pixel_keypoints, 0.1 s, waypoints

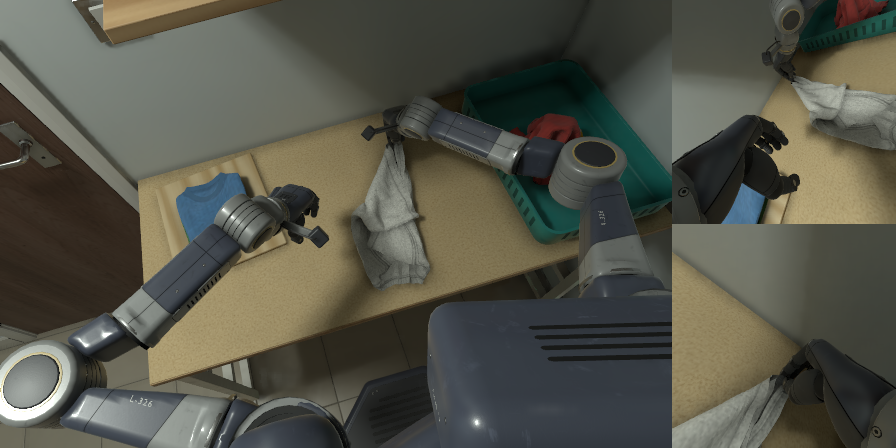R 143 -207 1037, 8 45 89, -25 -85 45, 0, tips 10 54 118, 18 49 123, 2 61 127, -12 51 121, -27 52 110. L -62 2 825, 9 46 88, -34 85 -41, 47, tips 15 -16 124, 21 -78 126, 4 -78 125, -12 -78 121, -27 -80 109. Base. Camera 1687, -9 -46 -88

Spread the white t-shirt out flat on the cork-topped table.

R560323466559379469557369470t510519489i501488494m503485493r500500500l500501500 L458453499t500500500i500500500m500500500r500500500l500500500 B500500500
